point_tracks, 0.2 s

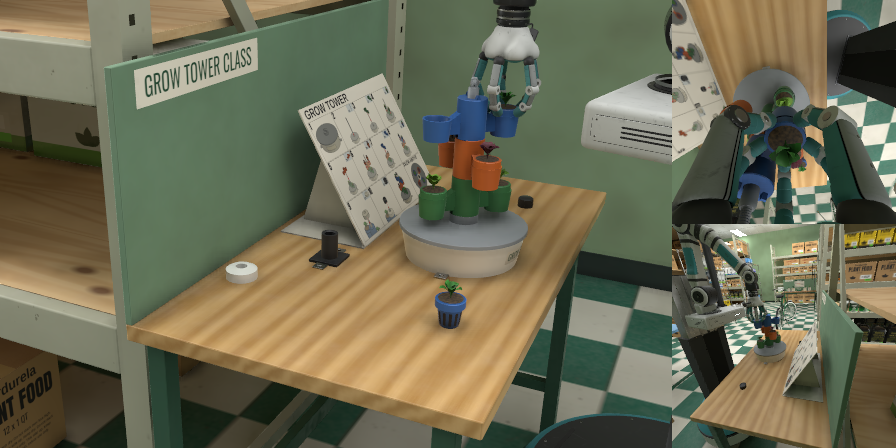R 317 -222 1554, -2 93 37, 2 37 -93, 45, tips 0 -28 146, 29 -9 147, 19 26 146, -18 25 146, -27 -9 146. Base. Camera 655, 2 -93 -37
0: (510.0, 40.1, 1.509)
1: (500.3, 100.8, 1.584)
2: (507.7, 109.0, 1.524)
3: (0.000, -0.028, 0.146)
4: (0.029, -0.009, 0.147)
5: (0.019, 0.026, 0.146)
6: (-0.018, 0.025, 0.146)
7: (-0.027, -0.009, 0.146)
base: (0.000, 0.000, 0.000)

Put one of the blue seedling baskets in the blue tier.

0: (509.9, 40.9, 1.510)
1: (500.9, 102.4, 1.578)
2: (506.5, 108.8, 1.532)
3: (0.000, -0.011, 0.139)
4: (0.006, 0.002, 0.135)
5: (0.005, 0.005, 0.135)
6: (-0.002, 0.007, 0.135)
7: (-0.007, -0.004, 0.136)
